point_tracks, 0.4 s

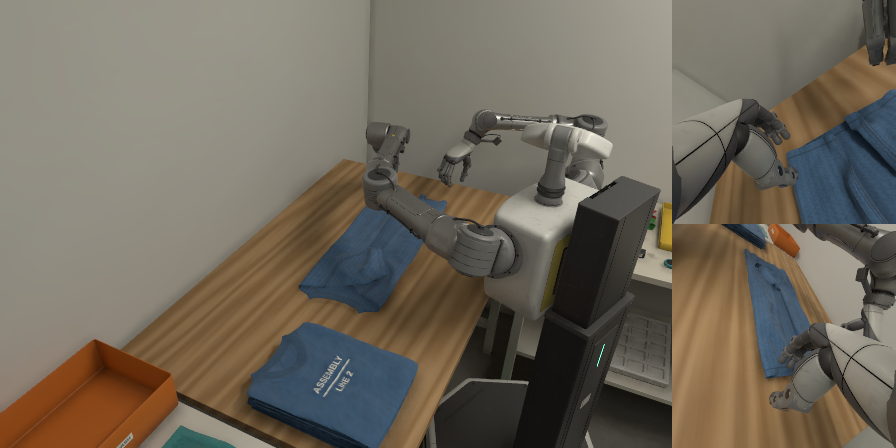R 434 -158 2067, 0 84 54, -89 25 -39, 47, tips 13 19 134, 25 82 135, 6 83 135, -11 83 131. L 198 -176 2110, -1 86 51, -40 46 -79, 46, tips 14 -20 134, 25 -82 136, 7 -82 135, -11 -83 132. Base. Camera 1073, -1 -84 -54
0: (458.6, 149.2, 2.003)
1: (462.0, 177.5, 2.080)
2: (447.2, 181.4, 2.054)
3: (0.013, 0.019, 0.134)
4: (0.025, 0.082, 0.135)
5: (0.006, 0.083, 0.135)
6: (-0.011, 0.083, 0.131)
10: (390.6, 145.3, 2.049)
11: (385.6, 179.1, 2.084)
12: (391.3, 171.9, 2.137)
13: (0.014, -0.020, 0.134)
14: (0.025, -0.082, 0.136)
15: (0.007, -0.082, 0.135)
16: (-0.011, -0.083, 0.132)
base: (0.000, 0.000, 0.000)

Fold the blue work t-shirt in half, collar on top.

0: (453.4, 153.2, 2.002)
1: (455.4, 181.0, 2.083)
2: (443.0, 186.1, 2.046)
3: (0.014, 0.019, 0.134)
5: (0.006, 0.082, 0.135)
10: (390.9, 147.5, 2.060)
11: (386.0, 181.0, 2.094)
12: (391.9, 174.0, 2.146)
16: (-0.011, -0.082, 0.132)
